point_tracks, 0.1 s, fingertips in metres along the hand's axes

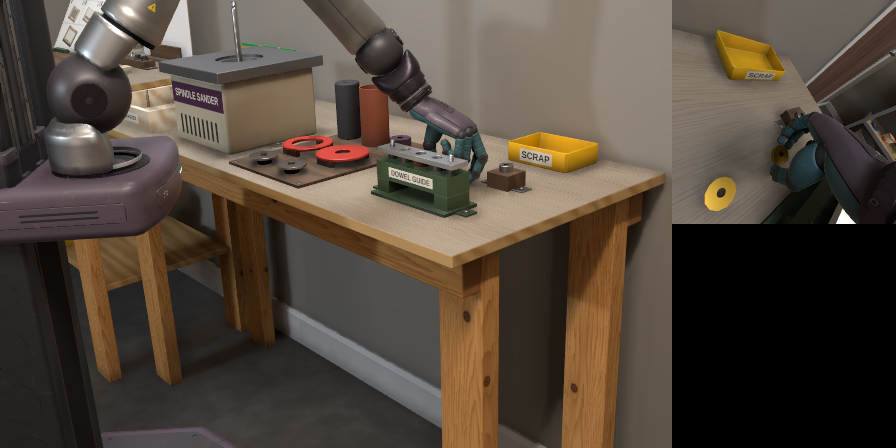R 195 -83 1359, 7 94 34, 96 3 -27, 33, tips 15 23 124, 24 71 125, 6 71 125, -10 40 63, -22 40 56. Base. Camera 421, -6 -94 -34
0: (451.7, 101.5, 1.317)
1: (436.9, 172.8, 1.366)
2: (468.9, 173.3, 1.352)
3 thumb: (0.015, 0.023, 0.124)
4 index: (0.024, 0.071, 0.125)
5 middle: (0.006, 0.071, 0.125)
6 ring: (-0.010, 0.040, 0.063)
7 little: (-0.022, 0.040, 0.056)
base: (0.000, 0.000, 0.000)

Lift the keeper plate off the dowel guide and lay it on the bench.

0: (451.2, 89.5, 1.311)
1: (436.1, 162.0, 1.357)
2: (468.5, 161.5, 1.348)
6 ring: (-0.010, 0.040, 0.065)
7 little: (-0.022, 0.040, 0.058)
